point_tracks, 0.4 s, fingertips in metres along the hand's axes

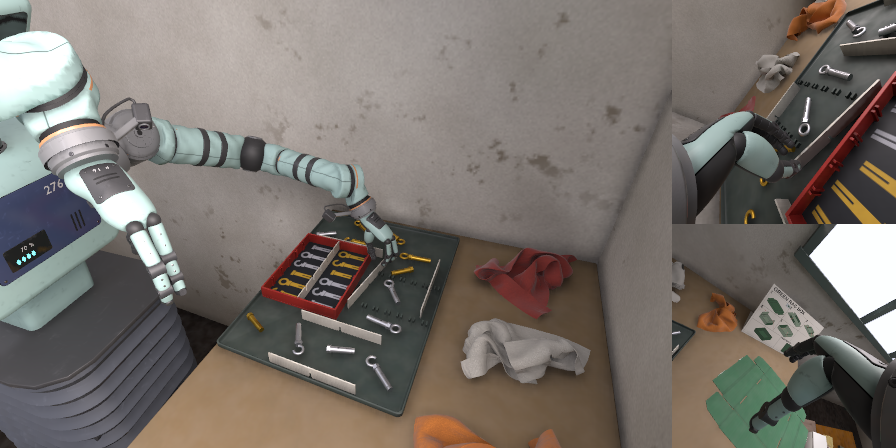R -191 44 410, 4 83 55, 68 38 -62, 81, tips 13 -10 103, 18 89 104, 3 90 105. L 104 82 931, 4 83 56, -82 -29 49, 17, tips 13 -25 104, 20 -54 105, 5 -54 105. Camera 1439, -4 -83 -56
0: (111.9, 160.2, 0.343)
1: (135.7, 245.5, 0.441)
2: (173.6, 288.4, 0.378)
3 thumb: (0.013, -0.010, 0.103)
4 index: (0.018, 0.089, 0.104)
5 middle: (0.003, 0.090, 0.105)
10: (379.6, 215.1, 0.864)
11: (371.8, 254.8, 0.940)
12: (385.3, 259.9, 0.922)
13 thumb: (0.013, -0.025, 0.104)
14 index: (0.020, -0.054, 0.105)
15 middle: (0.005, -0.054, 0.105)

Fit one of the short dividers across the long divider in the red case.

0: (111.2, 159.8, 0.343)
1: (135.2, 245.1, 0.441)
2: (173.0, 288.0, 0.378)
10: (379.2, 215.9, 0.866)
11: (371.6, 255.5, 0.942)
12: (385.1, 260.5, 0.924)
13 thumb: (0.013, -0.024, 0.104)
14 index: (0.020, -0.053, 0.105)
